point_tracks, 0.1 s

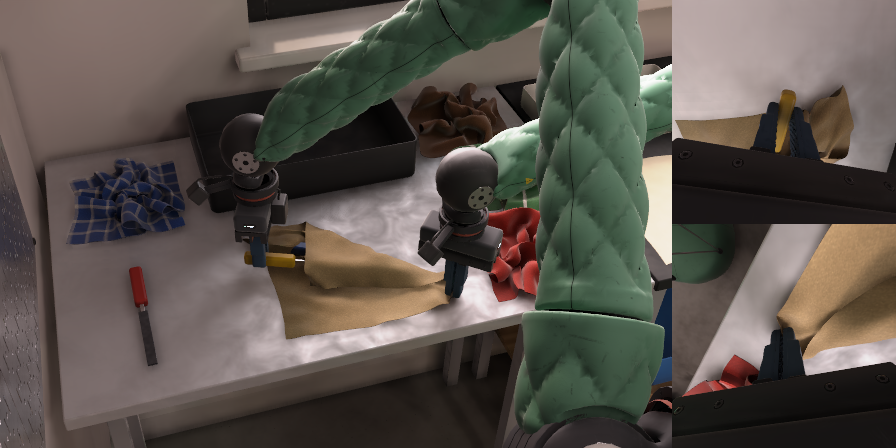R 180 96 1297, 0 75 66, -91 -28 32, 2. L -117 47 1327, 0 75 66, 10 -65 75, 15. Camera 943, 0 -75 -66
0: (460.9, 227.1, 1.218)
1: (460.2, 288.3, 1.294)
2: (446.6, 284.0, 1.301)
10: (254.5, 193.3, 1.248)
11: (261.3, 245.8, 1.340)
12: (257.7, 261.0, 1.314)

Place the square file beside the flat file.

0: (460.9, 227.1, 1.218)
1: (459.8, 288.2, 1.294)
2: (447.0, 284.1, 1.301)
10: (230.0, 190.6, 1.250)
11: (237.9, 244.6, 1.339)
12: (234.6, 256.8, 1.318)
